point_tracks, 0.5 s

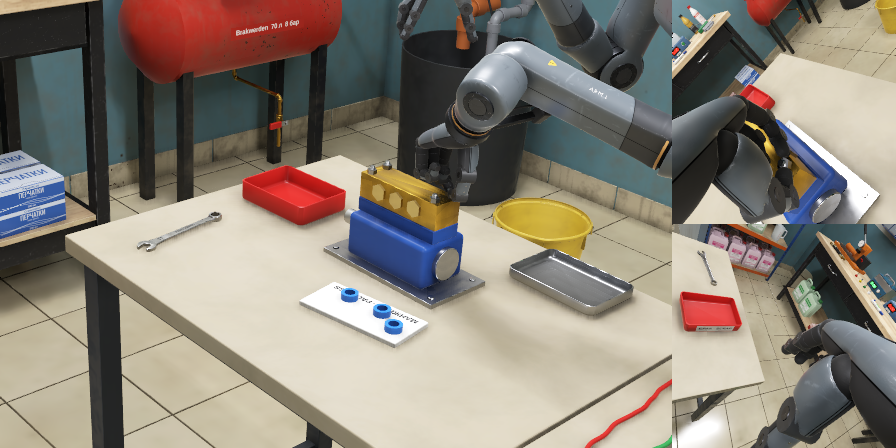R 179 -335 1959, -5 90 43, -100 -6 0, 96, tips 17 -13 122, 29 106 123, 6 107 125, -18 107 121. L 161 -41 1623, -5 91 42, 43 40 -81, 3, tips 17 -32 107, 25 -59 109, 6 -44 75, -13 -40 66. Base. Camera 787, 5 -90 -43
0: (443.9, -37.0, 1.908)
1: (470.4, 33.8, 1.959)
2: (404.2, 29.7, 1.959)
3: (0.017, -0.013, 0.122)
4: (0.029, 0.106, 0.123)
5: (0.006, 0.107, 0.125)
6: (-0.018, 0.107, 0.121)
10: (454.0, 116.5, 1.573)
11: (450.4, 197.8, 1.614)
12: (442.4, 191.8, 1.632)
13: (0.017, -0.032, 0.107)
14: (0.025, -0.059, 0.109)
15: (0.006, -0.044, 0.075)
16: (-0.013, -0.040, 0.066)
base: (0.000, 0.000, 0.000)

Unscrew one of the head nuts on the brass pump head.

0: (443.7, -36.9, 1.908)
1: (470.2, 33.8, 1.959)
2: (404.0, 29.8, 1.960)
10: (453.8, 115.3, 1.573)
11: (447.9, 196.3, 1.615)
12: (444.4, 190.7, 1.633)
13: (0.020, -0.046, 0.100)
14: (0.024, -0.044, 0.100)
15: (0.006, -0.044, 0.073)
16: (-0.013, -0.040, 0.063)
